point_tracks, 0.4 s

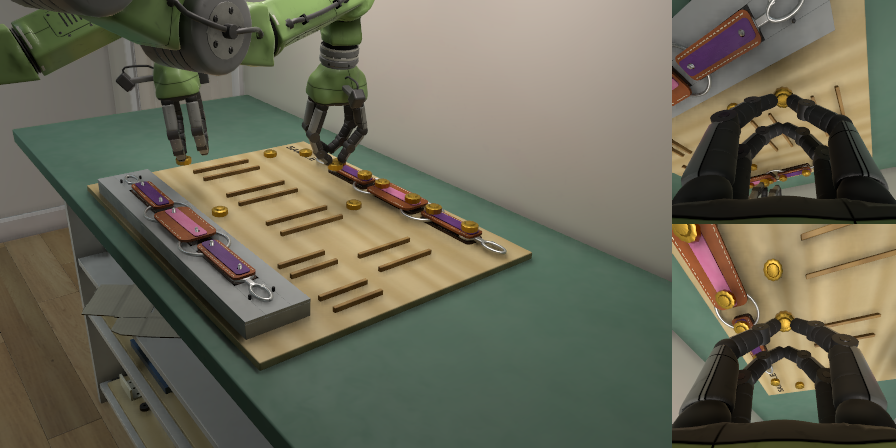R -6 -121 1070, -7 84 53, -92 15 -36, 9, tips 18 -10 146, 18 15 147, -18 5 146, -18 -6 145. L -237 -125 1063, 11 89 45, -14 -43 89, 9, tips 19 10 147, 18 -15 147, -18 -6 145, -18 4 146. Base. Camera 442, 2 -90 -43
0: (336.3, 80.4, 1.006)
1: (339.3, 148.9, 1.075)
2: (323.1, 150.9, 1.065)
3: (0.018, -0.010, 0.146)
4: (0.018, 0.015, 0.147)
5: (-0.018, 0.005, 0.146)
6: (-0.018, -0.006, 0.145)
10: (175.3, 74.7, 1.009)
11: (191.8, 144.0, 1.076)
12: (190.8, 149.8, 1.050)
13: (0.019, 0.010, 0.147)
14: (0.018, -0.015, 0.147)
15: (-0.018, -0.006, 0.145)
16: (-0.018, 0.004, 0.146)
base: (0.000, 0.000, 0.000)

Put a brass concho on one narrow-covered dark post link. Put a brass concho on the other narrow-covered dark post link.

0: (316.4, 86.0, 0.950)
1: (311.9, 158.3, 1.017)
2: (304.2, 161.8, 1.002)
3: (0.018, 0.001, 0.141)
4: (0.018, -0.002, 0.140)
5: (-0.018, -0.009, 0.139)
6: (-0.018, 0.008, 0.138)
10: (165.5, 76.1, 0.981)
11: (177.9, 147.2, 1.047)
12: (183.6, 150.5, 1.033)
13: (0.019, -0.003, 0.141)
14: (0.018, 0.004, 0.139)
15: (-0.018, 0.007, 0.139)
16: (-0.018, -0.010, 0.138)
